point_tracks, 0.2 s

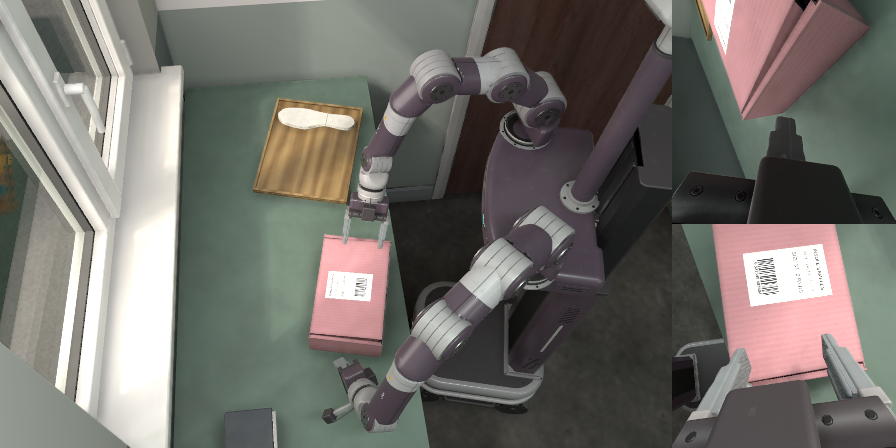R 69 42 1623, -13 88 46, -99 -14 0, 80. L 11 334 1504, -35 -28 89, 28 88 39, 0. Base. Camera 1541, 0 -52 -85
0: (369.1, 197.2, 1.568)
1: (381.2, 242.0, 1.623)
2: (342.7, 236.4, 1.622)
10: (359.2, 389.3, 1.397)
11: (340.9, 366.6, 1.508)
12: (338.5, 359.9, 1.500)
base: (0.000, 0.000, 0.000)

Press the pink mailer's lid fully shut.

0: (367.8, 206.1, 1.564)
1: (379.9, 250.9, 1.618)
2: (341.4, 245.3, 1.618)
10: (358.8, 389.3, 1.397)
11: (340.6, 366.6, 1.508)
12: (338.2, 359.7, 1.500)
